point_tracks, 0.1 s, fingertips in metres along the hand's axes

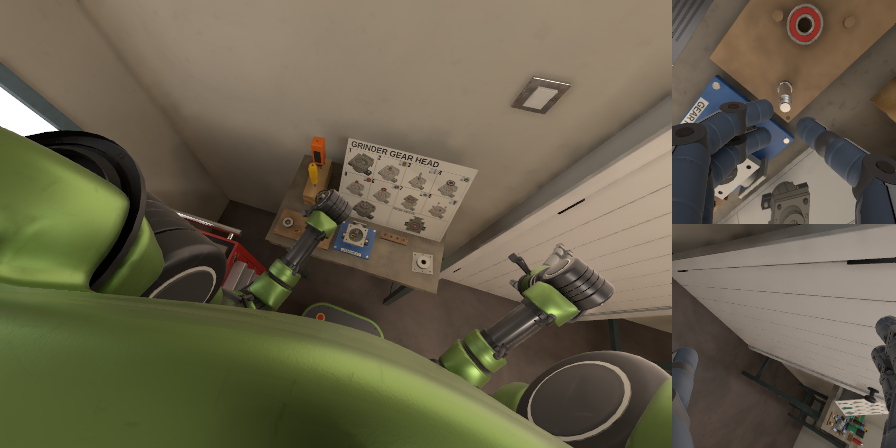R 544 118 687, 60 -18 78, 50 -68 -53, 126, tips 0 -75 146, 12 74 147, -12 74 147. L -28 -14 908, 0 41 91, -33 -86 39, 17, tips 0 18 146, 12 -16 147, -12 -16 147. Base. Head 20 66. Camera 918, 0 -41 -91
0: (538.0, 283.1, 0.593)
1: (513.1, 282.0, 0.726)
2: (563.1, 249.9, 0.648)
3 thumb: (0.000, -0.075, 0.146)
4 index: (0.012, 0.074, 0.147)
5 middle: (-0.012, 0.074, 0.147)
10: (326.1, 203.0, 0.799)
11: (325.6, 214.8, 0.916)
12: (328.9, 223.6, 0.901)
13 thumb: (0.000, 0.018, 0.146)
14 index: (0.012, -0.016, 0.147)
15 middle: (-0.012, -0.016, 0.147)
base: (0.000, 0.000, 0.000)
head: (0.350, 1.151)

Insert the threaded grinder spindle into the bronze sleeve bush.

0: (538.0, 283.0, 0.593)
1: (513.1, 282.0, 0.726)
2: (563.1, 249.9, 0.648)
10: (325.2, 202.9, 0.800)
11: (324.6, 214.6, 0.916)
12: (328.0, 223.5, 0.902)
13 thumb: (0.000, 0.018, 0.145)
14 index: (0.012, -0.017, 0.147)
15 middle: (-0.012, -0.017, 0.147)
